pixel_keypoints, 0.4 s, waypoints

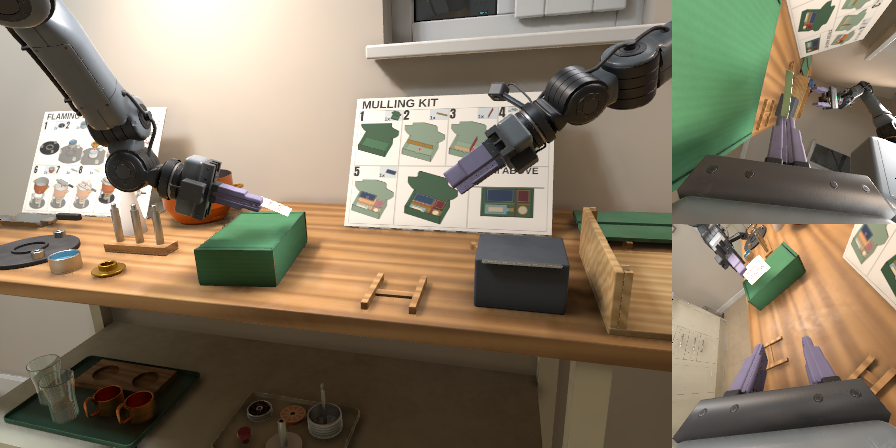R 197 -70 794, -76 58 30, 43 10 90, 50. L -137 -35 832, 96 27 5, 28 -93 -25, 0. Base. Camera 336, -6 -95 -30

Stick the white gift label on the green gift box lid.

R686363500616427500625439500 L331433549396458531394474533 B500500500
